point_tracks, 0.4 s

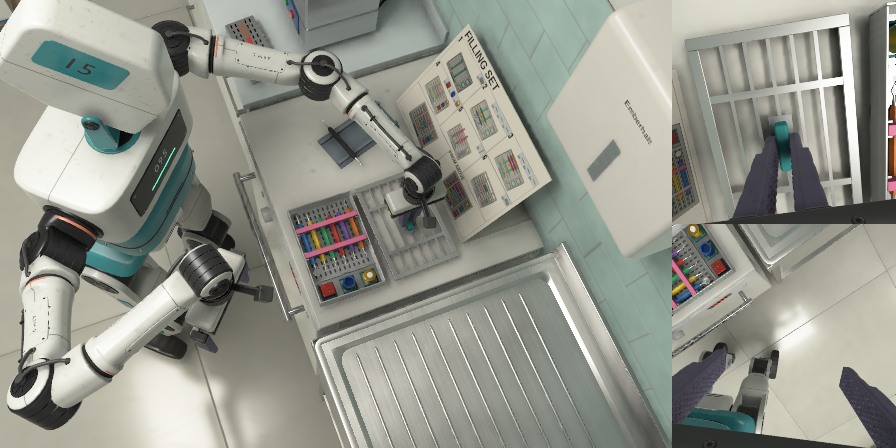R -198 159 1251, -3 35 93, -36 87 -34, 128. L 171 -11 1662, -3 35 94, -93 34 -16, 14. Base. Camera 1576, 3 -35 -93
0: (217.1, 293.6, 1.139)
1: (242.2, 274.2, 1.276)
2: (208.3, 348.6, 1.226)
10: (413.0, 199.3, 1.549)
11: (399.8, 220.6, 1.659)
12: (412.5, 215.9, 1.665)
base: (0.000, 0.000, 0.000)

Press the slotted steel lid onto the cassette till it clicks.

0: (216.8, 293.5, 1.139)
1: (241.9, 274.2, 1.276)
2: (208.0, 348.6, 1.226)
10: (400.4, 196.3, 1.494)
11: (389.7, 217.6, 1.605)
12: (397.5, 214.8, 1.608)
base: (0.000, 0.000, -0.001)
